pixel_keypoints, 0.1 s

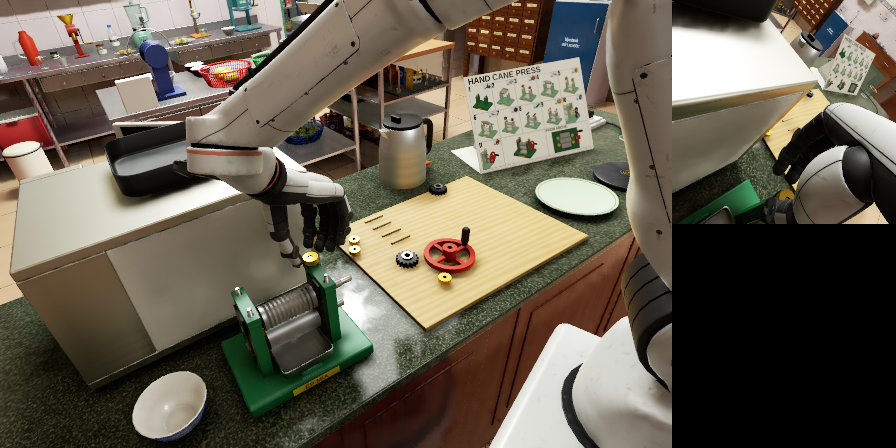R -56 43 729, 11 82 56, 49 -53 69, 29, tips 21 40 177, 30 90 178, 6 91 178, -18 92 173, -39 94 156. Base. Camera 626, -9 -82 -56

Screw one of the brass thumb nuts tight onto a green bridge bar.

R449454486453553490467532485t502504499i500500500m499499499r500499500 B500500500
